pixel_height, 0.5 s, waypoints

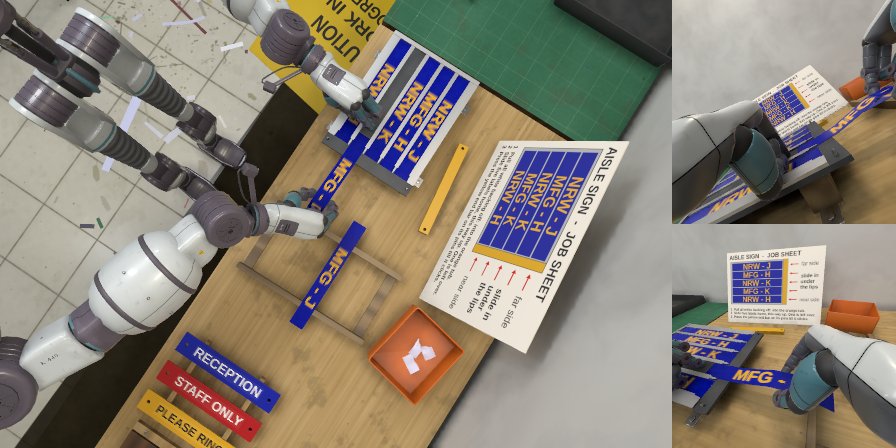R -36 972 127, 31 83 47, 84 0 -54, 15, tips 21 33 154, 23 83 155, 9 54 93. L 70 982 305, 50 78 -37, -66 62 42, 0, tips 30 -55 100, 25 -66 155, 8 -54 93. Base. Camera 1041, 0 100 8, 100 0 0

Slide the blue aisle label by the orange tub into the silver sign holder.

R321199070499500500499t500500500i500500500m500500499 L356135086503498502500t500500500i502512496 B500500500
